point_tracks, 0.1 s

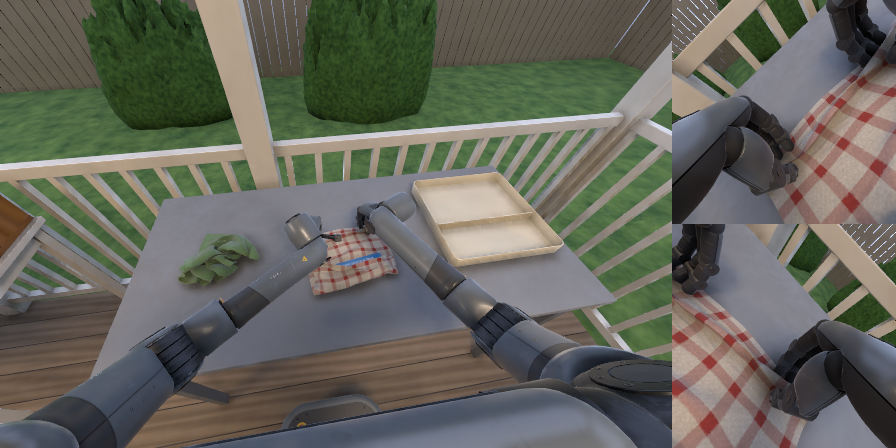R 101 15 850, -1 64 77, -44 -70 57, 13, tips 16 31 123, 25 60 124, 6 59 124, -14 59 121. L -66 54 818, 1 63 78, 1 78 -63, 14, tips 17 -32 123, 25 -64 125, 6 -62 124, -14 -59 121. Base. Head -8 50. Camera 1477, 0 -64 -76
0: (368.3, 203.1, 0.758)
1: (366.6, 230.7, 0.841)
2: (361.9, 224.0, 0.860)
3: (0.016, 0.031, 0.123)
4: (0.025, 0.060, 0.124)
5: (0.006, 0.059, 0.124)
6: (-0.014, 0.059, 0.121)
10: (311.9, 215.9, 0.724)
11: (314.8, 243.5, 0.807)
12: (315.2, 235.2, 0.828)
13: (0.017, -0.032, 0.123)
14: (0.025, -0.064, 0.125)
15: (0.006, -0.062, 0.124)
16: (-0.014, -0.059, 0.121)
base: (0.000, 0.000, 0.000)
head: (-0.141, 0.873)

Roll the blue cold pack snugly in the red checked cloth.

0: (369.0, 205.3, 0.760)
1: (367.0, 232.1, 0.845)
2: (363.1, 226.7, 0.860)
3: (0.017, 0.033, 0.123)
4: (0.025, 0.056, 0.124)
5: (0.006, 0.054, 0.124)
6: (-0.014, 0.054, 0.121)
10: (311.7, 217.8, 0.726)
11: (314.6, 244.7, 0.810)
12: (314.9, 237.8, 0.828)
13: (0.017, -0.034, 0.124)
14: (0.024, -0.058, 0.125)
15: (0.006, -0.058, 0.124)
16: (-0.014, -0.054, 0.121)
